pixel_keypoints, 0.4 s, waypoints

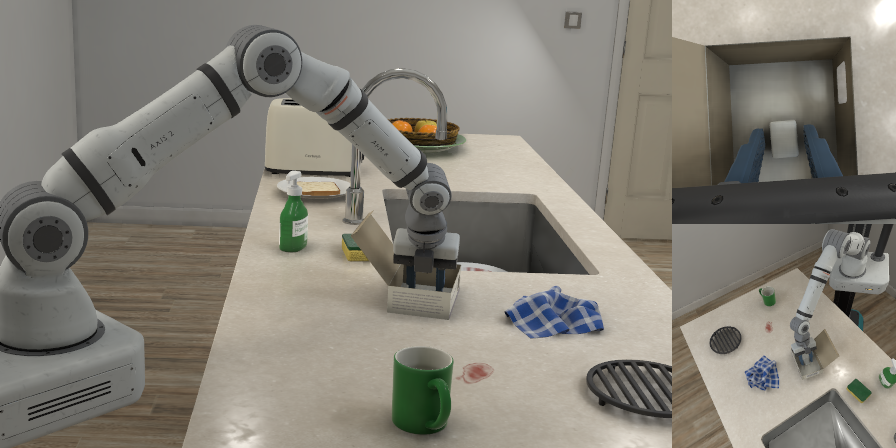R 163 121 1739, 4 81 59, 98 9 -19, 38. Camera 621, 4 -96 -28

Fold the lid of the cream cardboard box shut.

R585478491571557491597561492
